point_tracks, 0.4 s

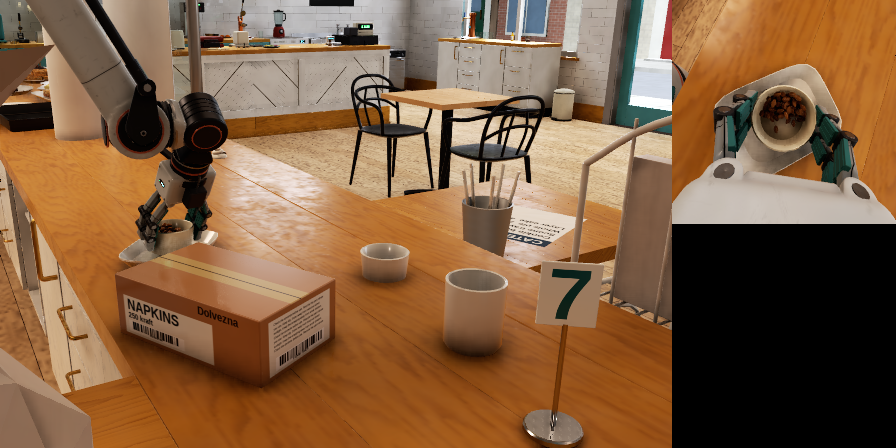R -301 13 1223, -35 69 64, 76 -20 63, 80. Camera 1362, 1 -95 -31
0: (183.2, 182.0, 1.147)
1: (143.8, 235.6, 1.192)
2: (194.0, 224.4, 1.255)

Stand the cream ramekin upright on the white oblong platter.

0: (183.9, 188.0, 1.150)
1: (152.9, 239.4, 1.205)
2: (186.9, 231.7, 1.248)
